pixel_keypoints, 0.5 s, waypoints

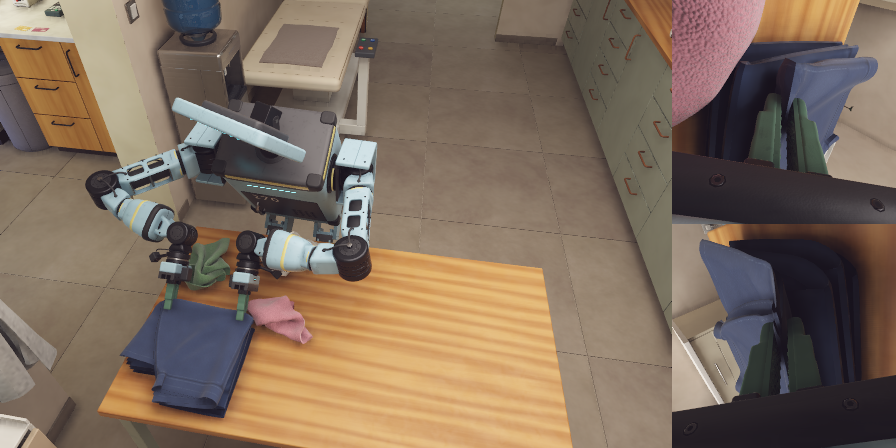R -482 235 1429, -14 98 -14, 12 15 98, 8. L -269 261 1399, -12 98 -15, -11 -16 -98, 7. Base. Camera 2033, 0 -72 -69

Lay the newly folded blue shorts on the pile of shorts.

R341558500331619495337619505 L411572501401636488408635513 B500500500
